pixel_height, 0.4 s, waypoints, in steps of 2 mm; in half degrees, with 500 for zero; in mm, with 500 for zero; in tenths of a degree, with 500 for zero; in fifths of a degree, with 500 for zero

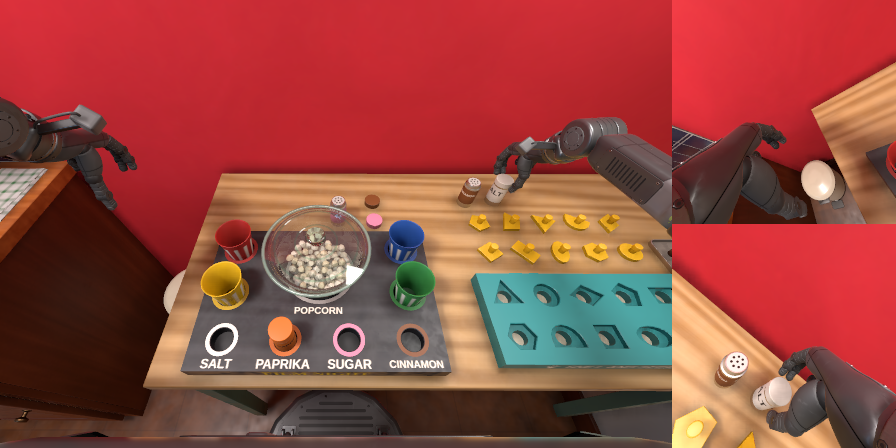R 440 504 546, 0 100 0, -9 0 100, 52, tips 15 13 124, 23 80 126, 6 81 125, -10 40 66, -21 39 60. L -399 363 384, 0 100 0, 17 0 -99, 86, tips 15 3 125, 24 -98 125, 6 -97 125, -10 -40 66, -21 -39 59. Base. Head 0 52. Camera 1472, 0 79 62, 100 0 0

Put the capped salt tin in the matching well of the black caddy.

R505178483500500500501t500500500i500500500m500500500r500500500l500500499 L118181554500500500499t500500500i500500500m500500500r500500500l500500500 B500500500 E500500
